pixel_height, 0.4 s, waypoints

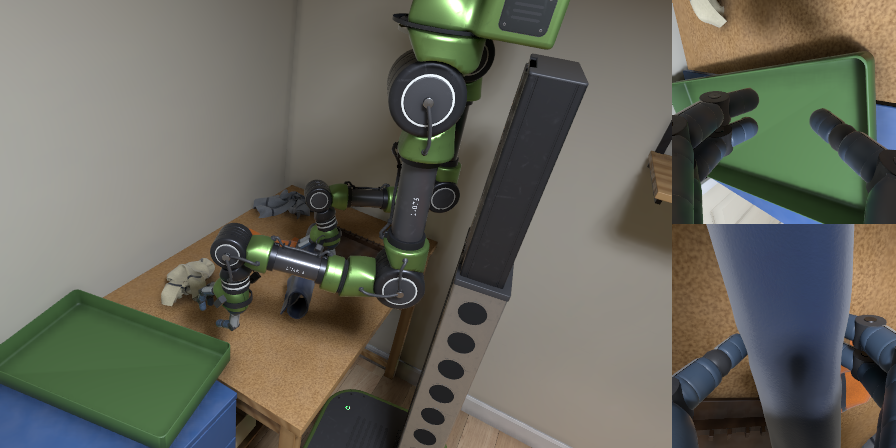R 27 827 1096, -29 96 4, -94 -29 15, 53, tips 0 -33 145, 12 37 147, -12 38 146. L -192 767 786, -43 84 33, 67 54 -51, 36, tips 0 27 145, 12 -26 146, -12 -26 147. Base. Camera 939, 7 52 85, 99 -13 0

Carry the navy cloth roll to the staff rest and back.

R319251116500472500485t500523494i500480496m500479496 L213312172500500500501t500500500i500500500m500500500 B500500500
